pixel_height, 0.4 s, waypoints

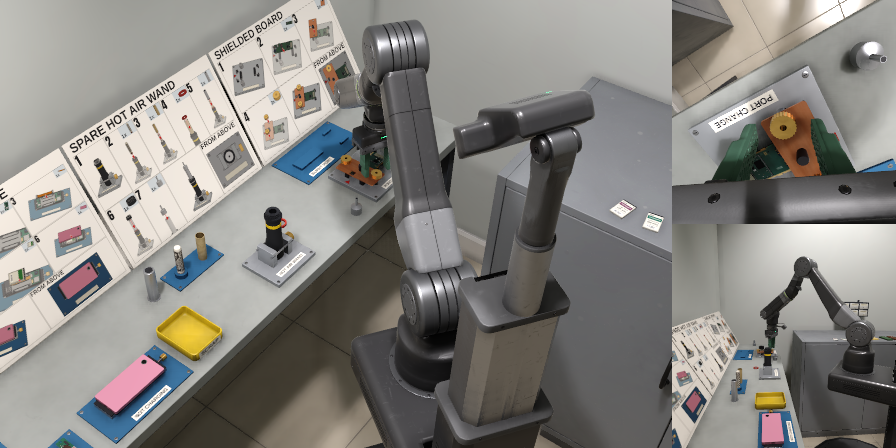R 100 1328 1586, 0 100 1, -87 0 -49, 49. Base. Camera 1385, 0 69 72, 100 -1 0

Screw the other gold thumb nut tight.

R379145137528457498522 B501500500
